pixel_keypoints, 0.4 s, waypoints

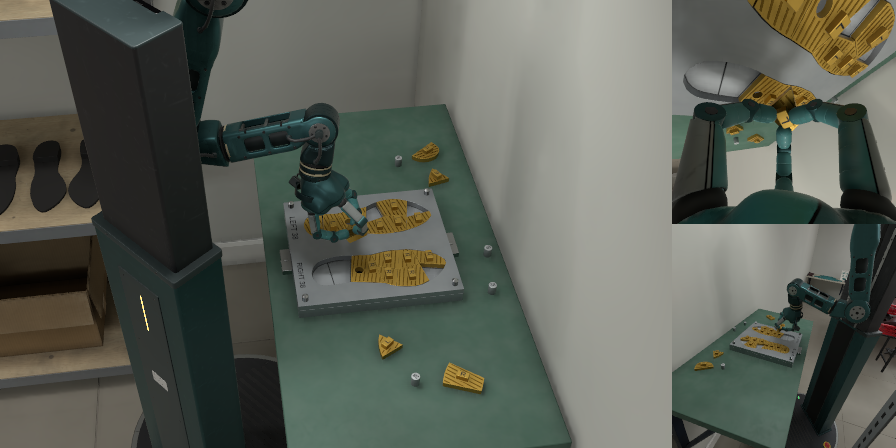R 38 15 1754, 53 66 52, 83 -54 -16, 16, tips 0 -18 137, 13 8 136, -13 8 135. Base. Camera 1339, 0 -71 -70

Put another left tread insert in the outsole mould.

R502425514524492518529480527t500520482i477483475m522486479 B500500500
